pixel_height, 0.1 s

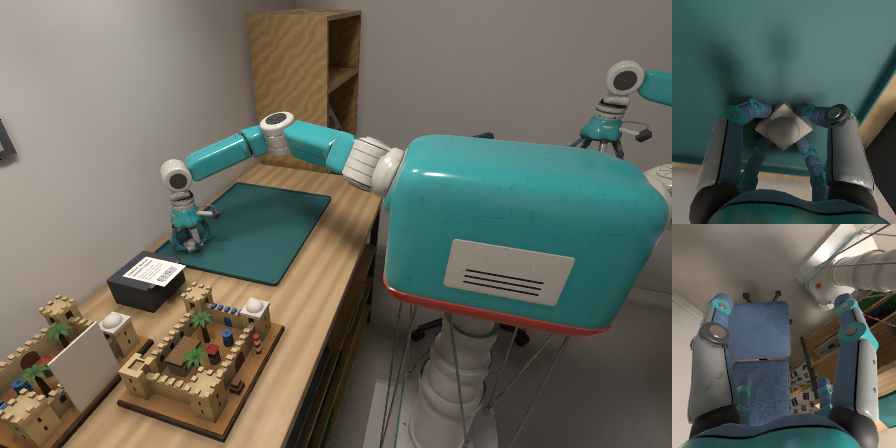R 653 371 862, 0 100 0, -96 0 27, 126, tips 0 -73 123, 72 0 123, 0 72 123, -72 0 123. L -401 613 835, 0 100 0, 64 0 -77, 42, tips 0 27 123, 27 0 124, 0 -28 124, -28 0 124. Base. Camera 632, 1 54 84, 100 -1 0

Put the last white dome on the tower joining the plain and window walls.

R586165260 L192243019500500500482t500489496i487500494m500515494r515500494 B500500500
